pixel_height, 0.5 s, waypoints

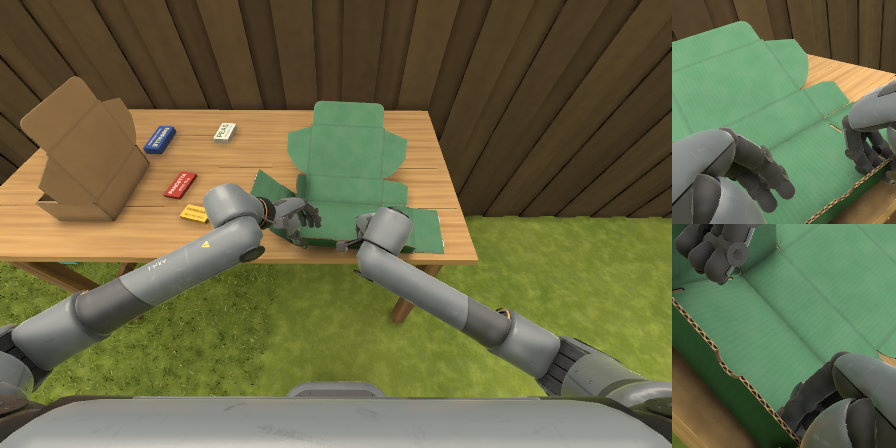R 76 602 365, 4 100 -7, -11 7 99, 0, tips 17 40 121, 24 57 123, 6 55 123, -13 51 119. L -66 535 358, 37 92 -14, -32 -2 -95, 47, tips 17 -16 123, 26 -79 124, 6 -79 124, -16 -80 121. Base. Head 0 54. Camera 643, 0 81 58, 100 0 0

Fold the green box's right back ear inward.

R364247033498499499500t500522489i499483493m500495498r500500500 L318237063496473497489t500496500i500505500m500505500r500506500 B500500500 E499500
